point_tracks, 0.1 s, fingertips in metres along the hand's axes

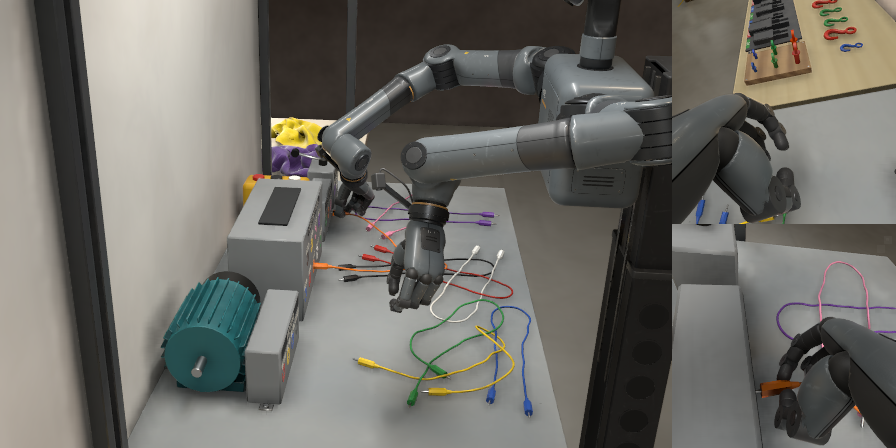R 18 -19 2065, -37 83 42, 62 -11 78, 0, tips 13 34 107, 25 54 109, 6 45 63, -14 43 56. L 94 125 1327, -37 81 46, -18 -55 81, 9, tips 17 -28 107, 26 -64 109, 6 -44 75, -13 -40 66. Base. Camera 847, 1 -92 -40
0: (360.6, 174.4, 2.015)
1: (339.7, 215.7, 2.057)
2: (344.6, 214.9, 2.073)
3 thumb: (0.013, 0.034, 0.107)
4 index: (0.025, 0.054, 0.109)
5 middle: (0.006, 0.045, 0.063)
6 ring: (-0.014, 0.043, 0.056)
10: (424.6, 241.1, 1.272)
11: (391.1, 294.8, 1.339)
12: (395.5, 306.3, 1.315)
13 thumb: (0.017, -0.028, 0.107)
14 index: (0.026, -0.064, 0.109)
15 middle: (0.006, -0.044, 0.075)
16 ring: (-0.013, -0.040, 0.066)
base: (0.000, 0.000, 0.000)

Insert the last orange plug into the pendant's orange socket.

0: (359.8, 174.3, 2.015)
1: (338.7, 215.6, 2.057)
2: (343.7, 214.7, 2.073)
3 thumb: (0.018, 0.046, 0.102)
4 index: (0.024, 0.044, 0.103)
10: (424.6, 241.2, 1.271)
11: (391.1, 294.8, 1.339)
12: (395.6, 306.4, 1.315)
13 thumb: (0.017, -0.028, 0.108)
16 ring: (-0.013, -0.041, 0.066)
